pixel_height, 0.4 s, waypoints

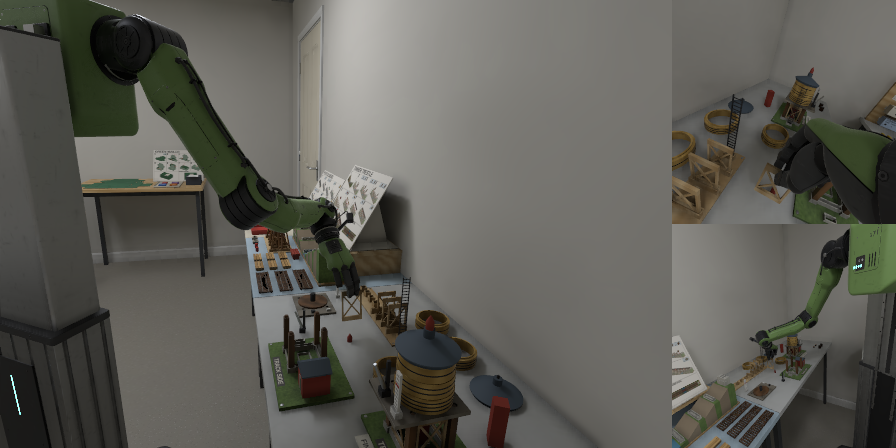R 50 401 853, 26 97 -2, 24 -9 -97, 0, tips 15 40 124, 24 55 125, 6 55 125, -10 38 59. Base. Camera 524, 1 26 97, 100 -3 0

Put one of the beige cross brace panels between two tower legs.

R310297123502495503500t501510497i499496498m500495498r500500500 B500500500
